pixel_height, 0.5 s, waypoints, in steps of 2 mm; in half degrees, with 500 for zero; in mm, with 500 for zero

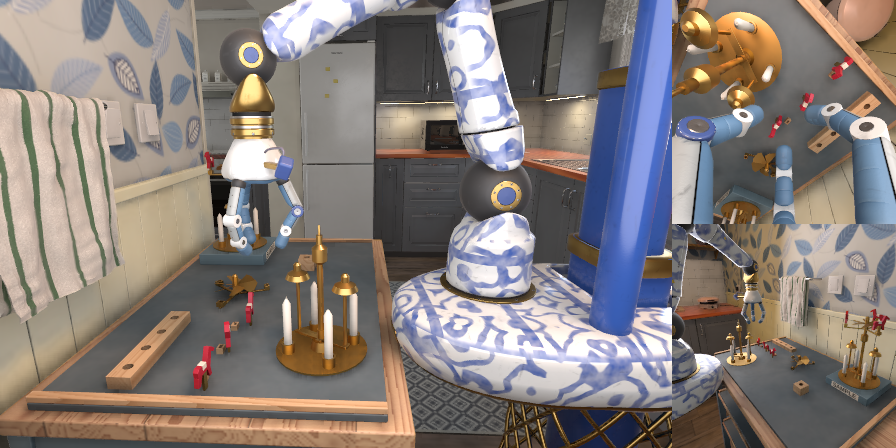R -116 169 573, 0 100 0, -100 0 -9, 46, tips 0 -31 147, 27 16 146, -27 16 146. Camera 1191, 0 25 97, 100 1 0

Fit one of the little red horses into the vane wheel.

R223306455499464501501t500500500i501501500m500500500
